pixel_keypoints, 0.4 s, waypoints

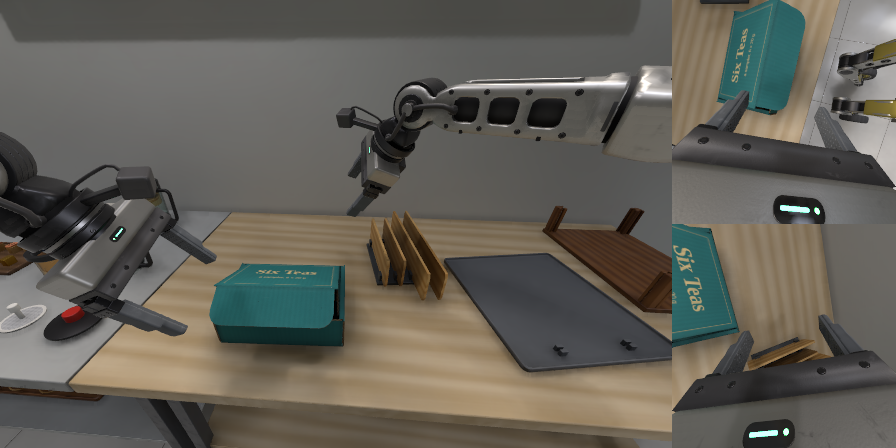R 37 -68 514, -40 48 78, 5 -84 54, 92. L -190 83 327, 48 61 63, -1 72 -70, 92. Base. Camera 417, 0 -87 -49

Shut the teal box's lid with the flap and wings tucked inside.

R549387500516482500517420500 L260514615335645524367559539 B500500500
